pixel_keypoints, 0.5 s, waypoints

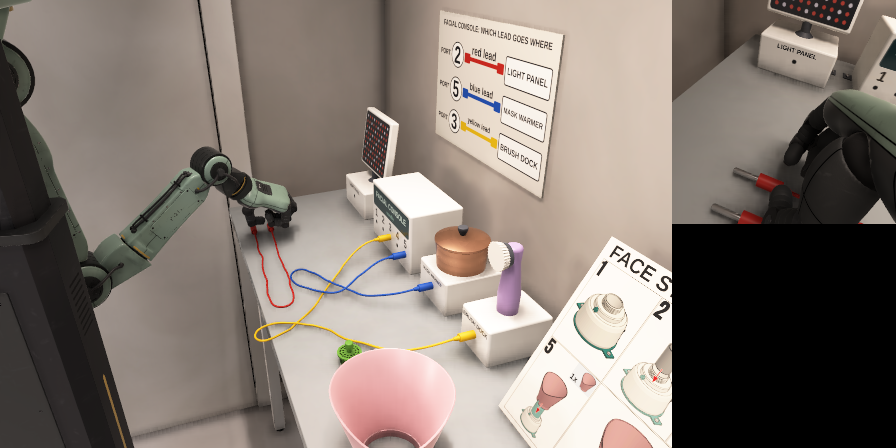R -162 -2 1380, -5 67 74, 97 -15 21, 13, tips 22 34 129, 23 79 130, 8 53 89, -13 49 80. Base. Camera 639, -5 -89 -45

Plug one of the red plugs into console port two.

R439458516434510515447507515t500500500i500500500m500500500r500500500
